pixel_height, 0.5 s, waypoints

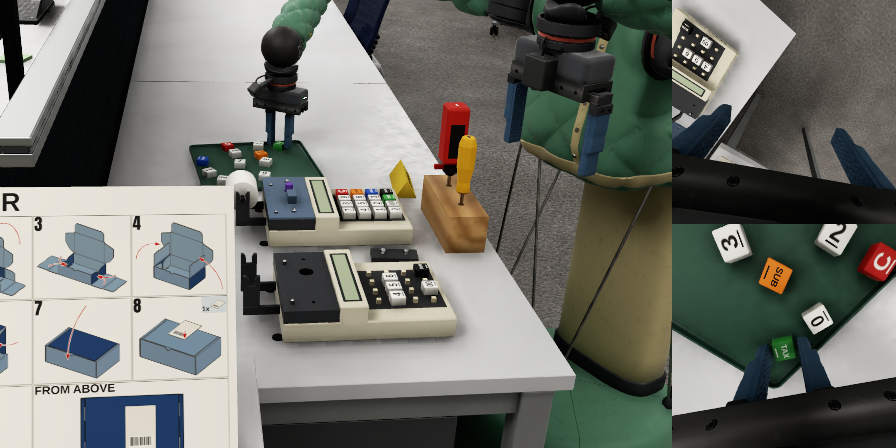R -89 686 1865, 0 100 0, -92 0 39, 30. L 267 356 987, 0 100 0, 55 0 -84, 110. Base. Camera 711, 2 43 90, 100 -5 0

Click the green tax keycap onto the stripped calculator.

R279136032500500500470 L548147354
